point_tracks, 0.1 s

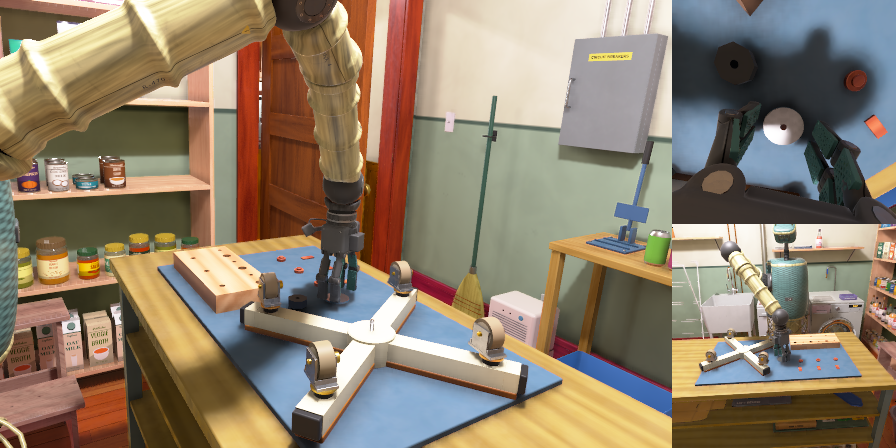R 4 139 1080, -5 97 25, 45 -20 87, 69. Base. Camera 449, 5 -97 -25
0: (339.6, 233.9, 1.051)
1: (327.1, 293.3, 1.042)
2: (345.5, 280.6, 1.119)
base: (0.000, 0.000, 0.000)

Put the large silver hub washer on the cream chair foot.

0: (339.1, 237.6, 1.053)
1: (326.6, 296.9, 1.044)
2: (345.0, 284.0, 1.122)
